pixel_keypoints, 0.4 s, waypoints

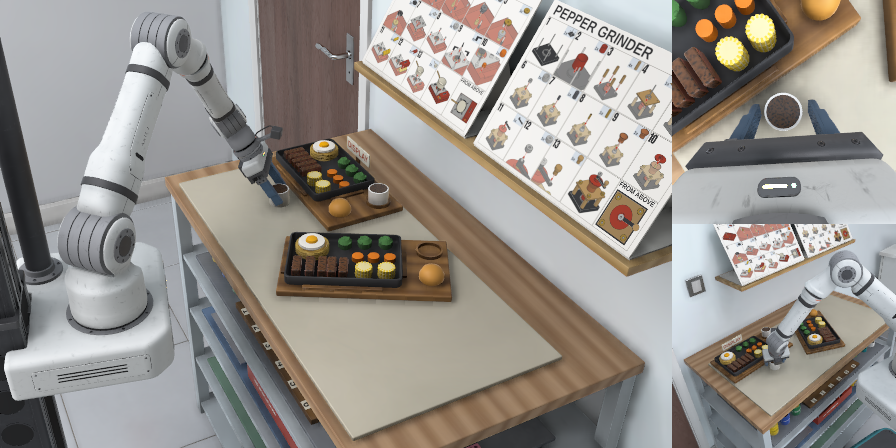R -141 -80 2058, 50 73 46, -5 56 -83, 68. Base. Camera 1968, 0 -83 -55

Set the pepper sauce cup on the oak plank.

R417396501445442497442463505 B500500500
